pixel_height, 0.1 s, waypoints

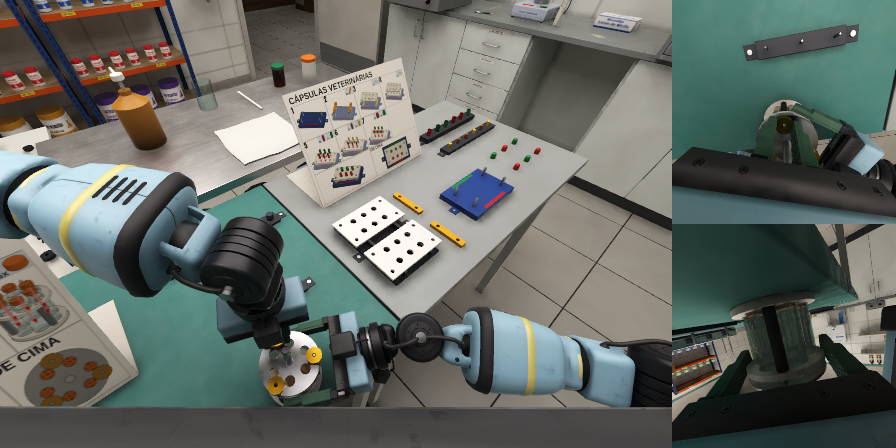R -72 501 153, -96 25 -13, 14 0 -99, 93. L -96 461 183, 1 100 0, 96 -1 30, 21. Base. Head 0 47. Camera 563, 0 73 68, 100 0 0

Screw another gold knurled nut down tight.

R291365061500500499490 L275336102501579500479 E501500
